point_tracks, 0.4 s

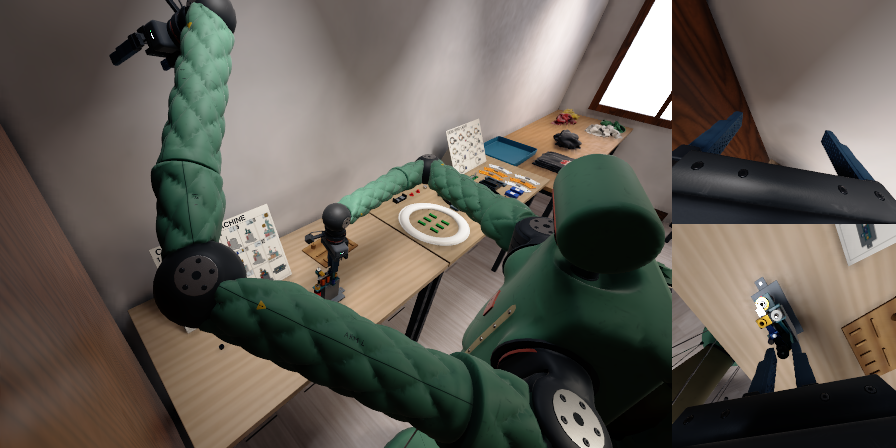R -11 145 1107, -6 80 60, -44 -56 70, 22. L -416 -351 691, -88 18 44, 36 -33 87, 110. Base. Camera 950, 6 -80 -60
0: (333.8, 238.2, 1.035)
1: (334.5, 268.9, 1.092)
2: (329.2, 260.9, 1.122)
10: (179.6, 36.1, 0.638)
11: (167.3, 63.6, 0.747)
12: (113.6, 57.0, 0.634)
base: (0.000, 0.000, 0.000)

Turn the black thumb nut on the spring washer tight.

0: (333.6, 238.5, 1.034)
1: (331.5, 268.2, 1.094)
2: (331.9, 261.8, 1.119)
10: (179.5, 36.1, 0.638)
11: (167.2, 63.6, 0.747)
12: (113.5, 57.1, 0.634)
